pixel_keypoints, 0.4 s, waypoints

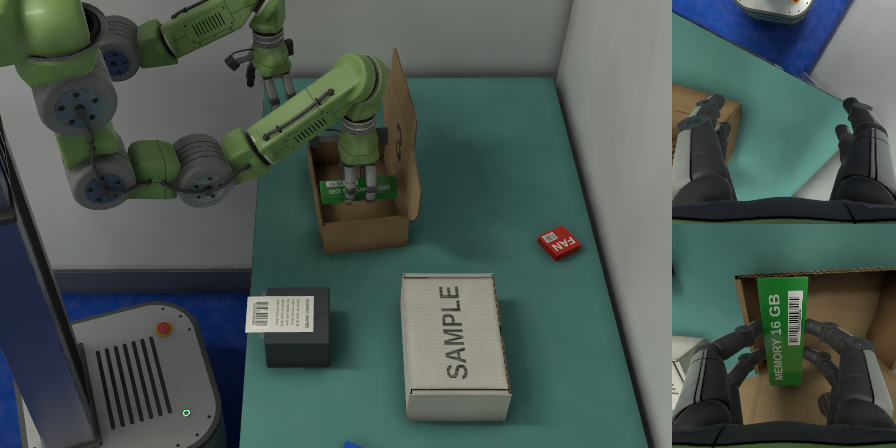R 39 -70 1742, 0 69 73, -12 -72 68, 40, tips 19 -28 146, 18 29 146, -18 28 146, -18 -28 146. L -130 -252 1909, 0 67 74, -43 -67 61, 126, tips 18 74 146, 18 -74 147, -18 -74 146, -18 74 146. Base. Camera 1355, 0 -68 -74

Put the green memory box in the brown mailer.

R523356509524441512521415506t500510497i500485496m500485496r500514496 L433243499t500499500m500500500r500500500 B500500500
